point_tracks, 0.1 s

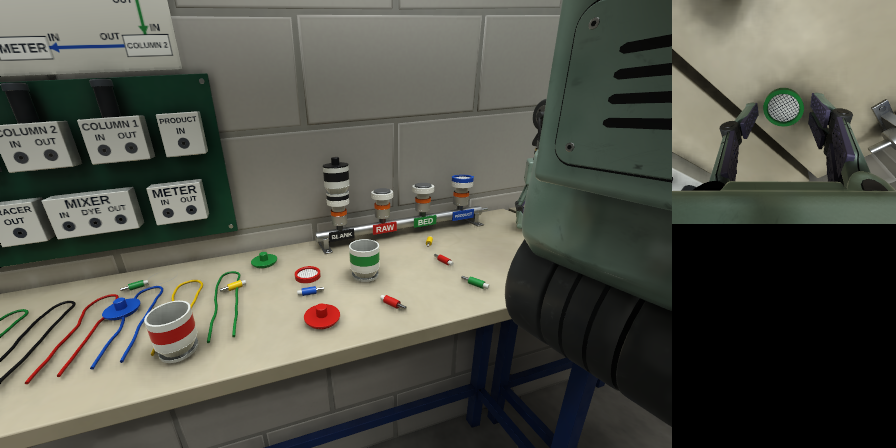R 492 -7 750, 7 93 35, -91 -9 41, 66. Base. Camera 316, -7 -93 -35
0: (546.4, 171.1, 0.708)
1: (559.1, 221.7, 0.733)
2: (517.3, 218.6, 0.768)
base: (0.000, 0.000, 0.000)

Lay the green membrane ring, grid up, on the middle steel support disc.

0: (546.0, 172.8, 0.709)
1: (558.7, 223.3, 0.734)
2: (517.0, 220.1, 0.769)
